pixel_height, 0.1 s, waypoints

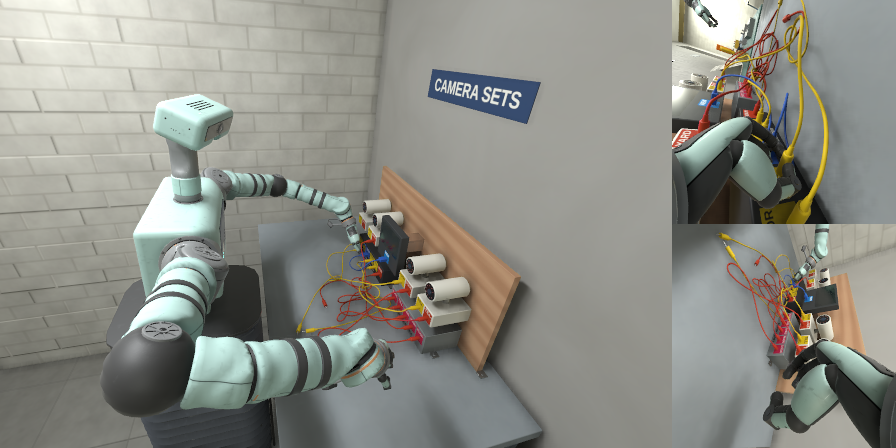R 141 587 420, 48 88 -8, 17 0 99, 12, tips 14 22 91, 14 56 91, 5 37 62. L 135 747 1118, 41 91 10, -23 0 97, 2, tips 15 -28 90, 15 -48 91, 6 -38 52. Base. Camera 779, 2 48 87, 100 -5 0

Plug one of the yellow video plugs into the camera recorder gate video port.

R389374192500500500501t501499499i500500500m500500500 L359250032500500500498t501494497i502507496m500500500 B500499500
